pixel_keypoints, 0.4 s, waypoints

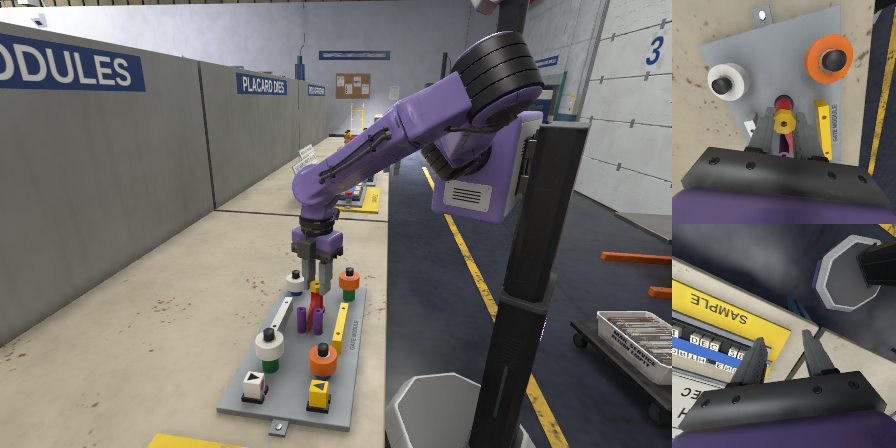R 220 -213 1364, -2 94 35, 46 32 -83, 50. L -39 128 715, -2 94 35, 85 20 -49, 29. Base. Camera 1307, 2 -94 -35

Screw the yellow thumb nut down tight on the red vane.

R556374500 L480509497482591504479584494
